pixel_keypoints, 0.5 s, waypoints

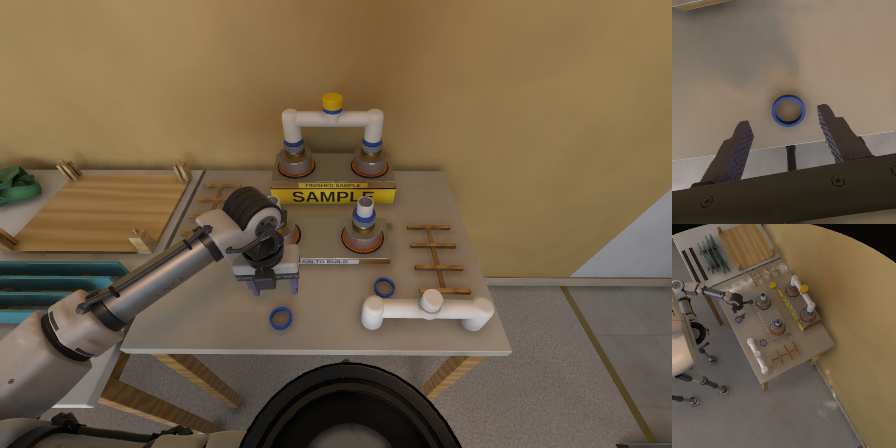R -124 132 589, -1 66 75, 100 -3 4, 67. Base. Camera 1421, 0 -66 -75

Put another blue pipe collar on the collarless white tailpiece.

R429544505418596504460593504 B503501500
